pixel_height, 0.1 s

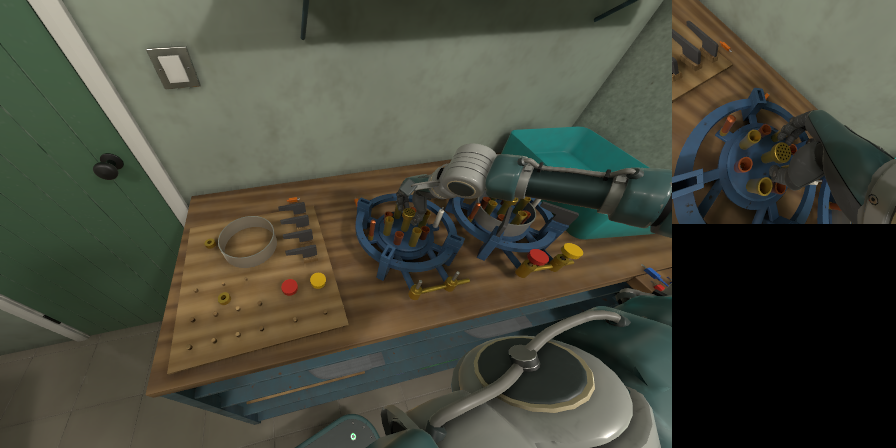R 185 460 448, 1 100 -1, -28 1 96, 40, tips 15 19 124, 24 75 126, 6 75 126, -10 41 63, -21 40 56. Base. Head -28 48. Camera 583, 0 75 67, 100 0 0

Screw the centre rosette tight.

R408212123501467501500t500500500i500499500m500500500r500500502l500500501 B500500500
